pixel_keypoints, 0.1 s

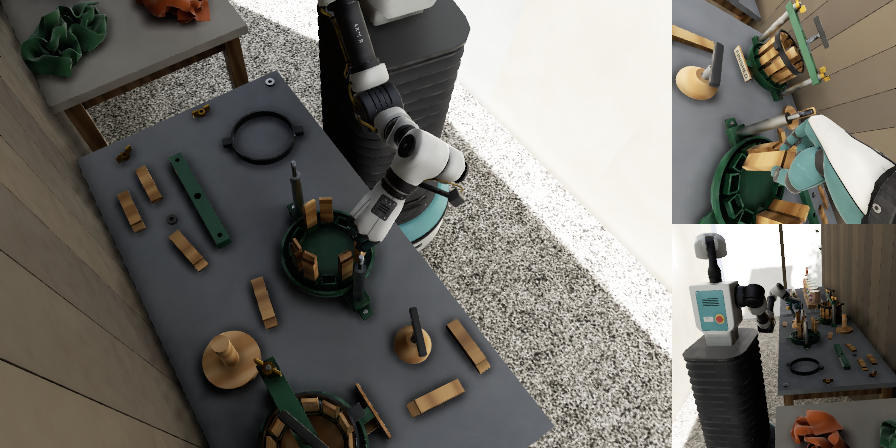R 57 28 1045, -30 34 89, -47 76 -44, 12, tips 15 28 124, 15 66 125, 7 44 63, -10 42 56, -22 42 51. Base. Camera 1104, -1 -48 -87

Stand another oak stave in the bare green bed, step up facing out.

R547492510527517507523528512t502512497i502487496m500500500r500500500l501499501 B500500500
